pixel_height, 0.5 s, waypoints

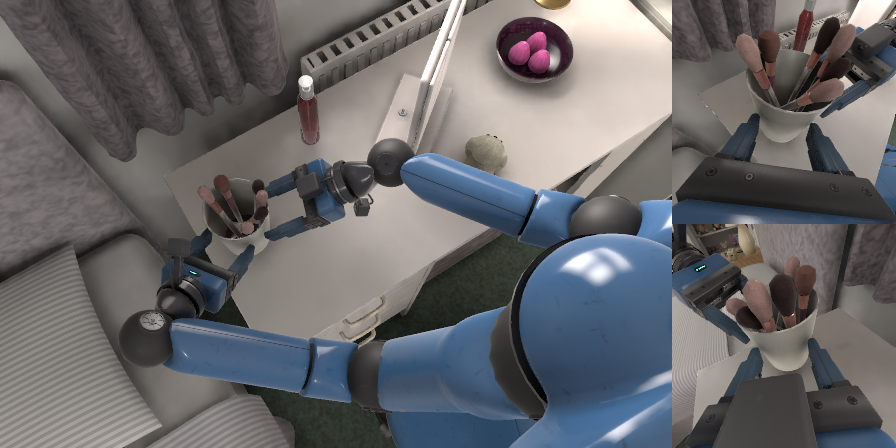R -111 883 354, -88 43 -21, -23 0 97, 65. L -179 882 296, 31 57 76, 93 0 -38, 66. Camera 982, 0 93 36, 100 0 0

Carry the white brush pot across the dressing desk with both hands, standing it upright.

R272216102500496501499 L238241100501504499498
